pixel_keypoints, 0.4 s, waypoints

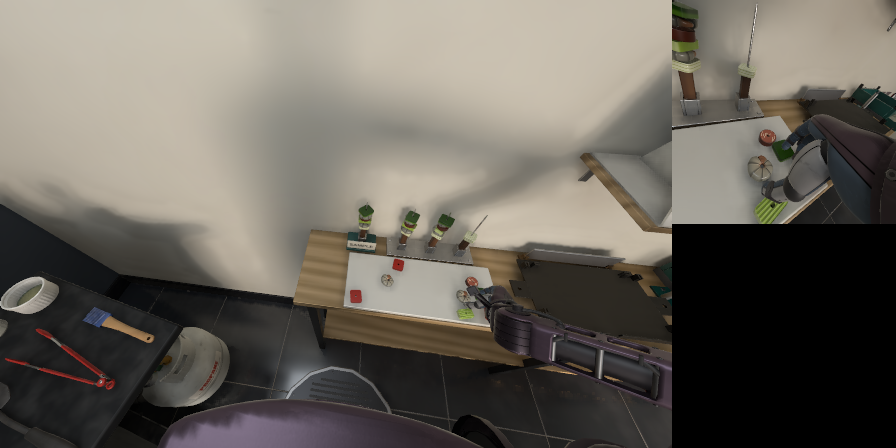R 367 194 598, -15 34 93, 85 -43 30, 32, tips 13 9 104, 12 69 106, 6 37 62, -8 34 55, -18 33 50. Base. Head 8 52. Camera 649, 0 -62 -79

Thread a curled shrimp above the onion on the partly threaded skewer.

R663602563620613550634597552t500500500i500500500m500500500r500500500l500500500 B500500500
